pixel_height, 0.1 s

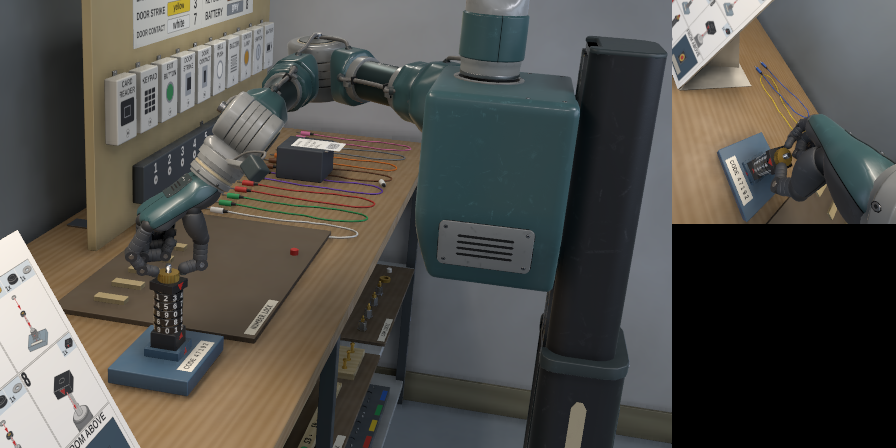R -190 474 1135, 0 100 0, -93 0 -36, 13, tips 17 27 107, 17 66 108, 6 44 74, -10 40 66, -21 39 59. Base. Camera 605, 2 32 95, 100 -6 0

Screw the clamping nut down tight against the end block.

R168277130500500500487t503520490i503483490m500500497r500500498l500500498 B500500500
